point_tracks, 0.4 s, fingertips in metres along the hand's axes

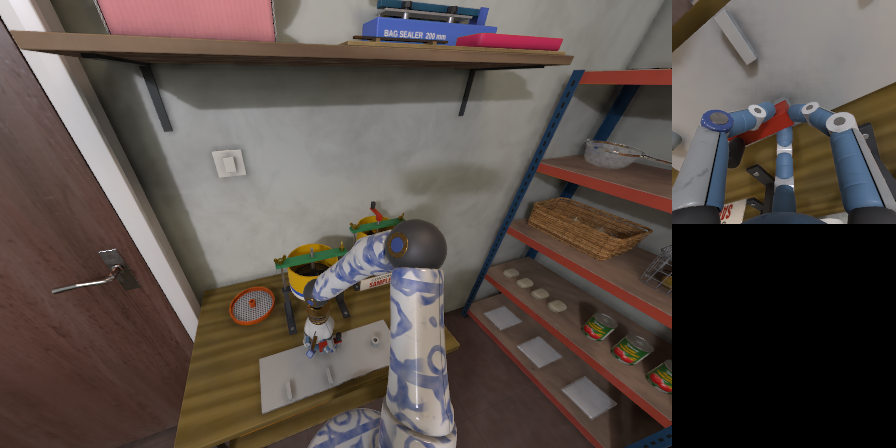R -49 396 743, 1 84 54, -75 -35 56, 17, tips 0 -19 146, 12 7 146, -14 9 147. Base. Camera 1622, 0 -85 -53
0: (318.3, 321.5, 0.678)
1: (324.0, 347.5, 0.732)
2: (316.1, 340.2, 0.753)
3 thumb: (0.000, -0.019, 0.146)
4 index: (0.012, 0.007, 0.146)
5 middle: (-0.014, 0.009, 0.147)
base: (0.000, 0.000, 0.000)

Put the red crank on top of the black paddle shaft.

0: (318.3, 315.0, 0.658)
1: (322.4, 340.6, 0.717)
2: (317.6, 336.3, 0.729)
3 thumb: (0.000, -0.012, 0.143)
4 index: (0.004, 0.002, 0.141)
5 middle: (-0.004, 0.002, 0.141)
